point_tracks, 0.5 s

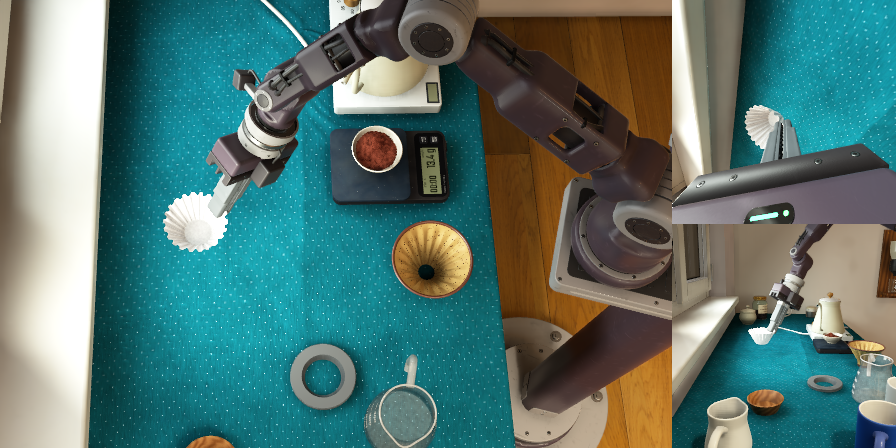R -161 -27 1343, -44 57 69, 67 -31 68, 2. Camera 2105, 5 -35 -94
0: (252.3, 150.3, 1.260)
1: (213.8, 206.2, 1.335)
2: (225.7, 201.5, 1.350)

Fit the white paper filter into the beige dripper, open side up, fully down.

0: (296.4, 142.4, 1.250)
1: (268.1, 211.5, 1.319)
2: (276.5, 202.7, 1.338)
